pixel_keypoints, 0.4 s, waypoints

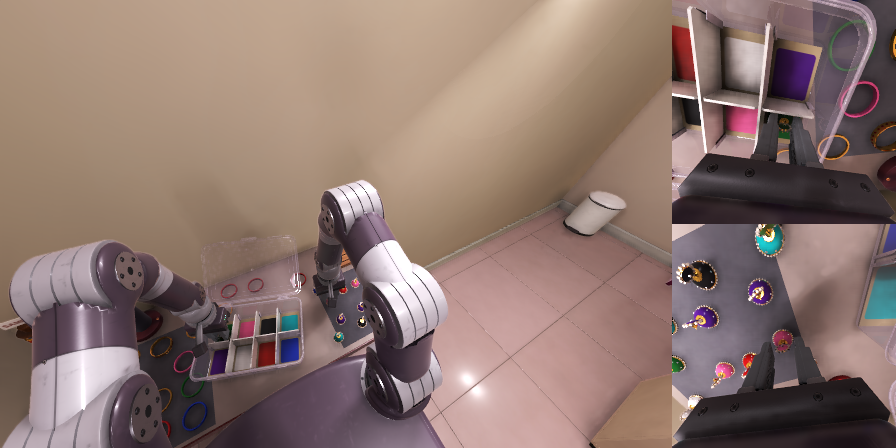R -23 252 780, 0 71 70, -95 21 -22, 30. L -350 336 680, 0 72 69, -99 11 -11, 19. Base. Camera 1615, 0 -72 -70

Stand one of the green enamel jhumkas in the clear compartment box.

R492579505499604504486610504 L370641511382666512389665509 B500500500
